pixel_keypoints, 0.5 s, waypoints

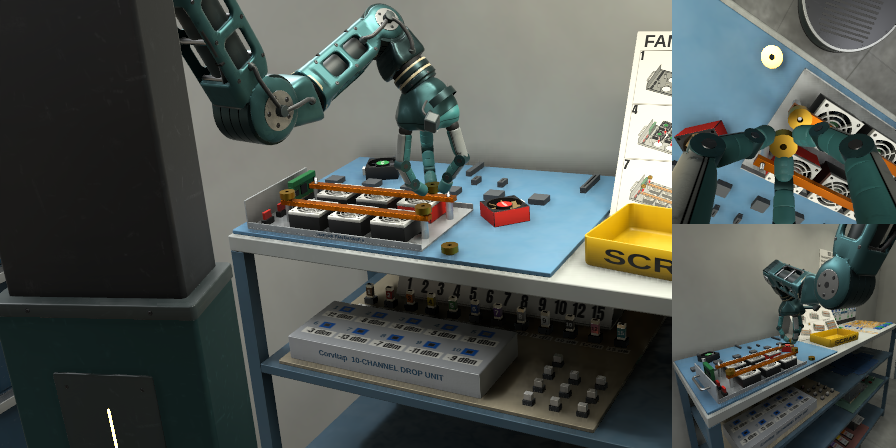R 146 -62 1469, 10 93 35, -86 -9 50, 19, tips 0 -18 152, 15 9 152, -16 9 152. Base. Camera 1444, -11 -93 -35

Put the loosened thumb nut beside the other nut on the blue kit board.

R618378487628495487616490486t500513494i489489493m511489493 B500500500
